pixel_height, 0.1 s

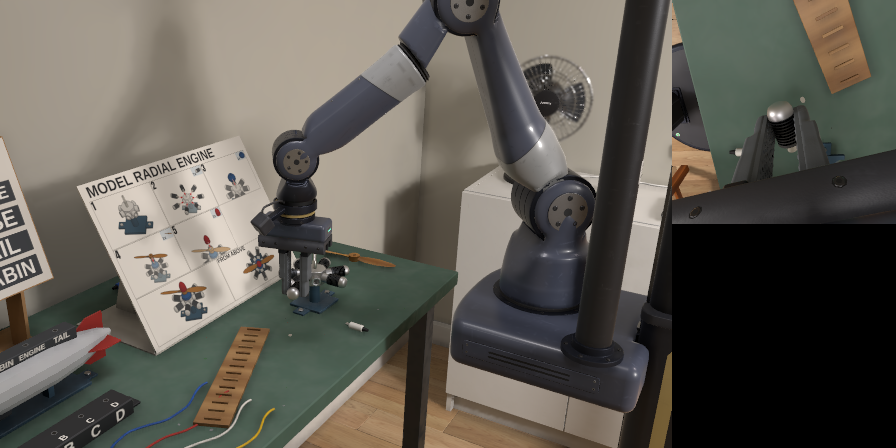R -58 519 1082, 0 100 -1, -96 0 28, 20. Base. Camera 625, 1 35 94, 100 -2 0

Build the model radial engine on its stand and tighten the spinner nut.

R311277099501468500480 B500500500
